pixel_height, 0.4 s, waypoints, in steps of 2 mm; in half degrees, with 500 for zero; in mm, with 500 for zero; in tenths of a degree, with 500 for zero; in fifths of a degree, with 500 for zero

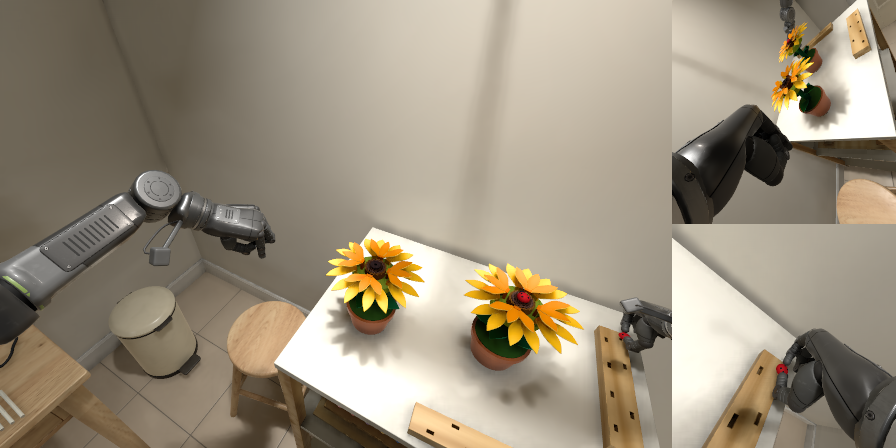R 634 632 374, 0 100 0, 45 0 89, 5, tips 18 32 106, 18 60 108, 6 44 69, -10 41 61, -22 40 55. L -154 454 459, 19 95 26, -98 21 -4, 0, tips 21 -44 80, 18 -47 124, 6 -44 74, -10 -40 66, -22 -39 60. Base. Head -16 39. Camera 1465, 0 64 77, 100 0 0

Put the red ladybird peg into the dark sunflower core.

R605280481489520503498t500501499i501497498m500500500r500500500l500500500 L260252505t500500500i500500500m500500500r500500500l500500500
